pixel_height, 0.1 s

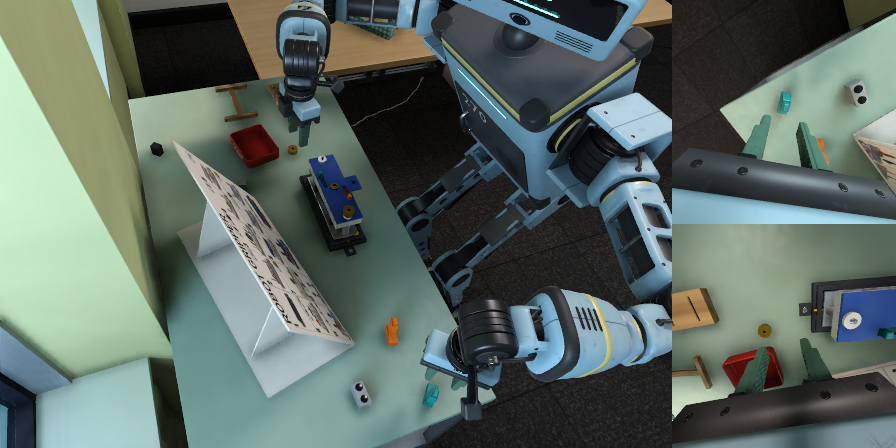R -21 776 809, -1 100 -1, 49 0 -87, 43. L 256 781 245, -1 100 0, -94 -1 34, 36. Base. Camera 874, 7 81 58, 100 -9 0

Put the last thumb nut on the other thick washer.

R292134068501485500500 L442377093 B500500500
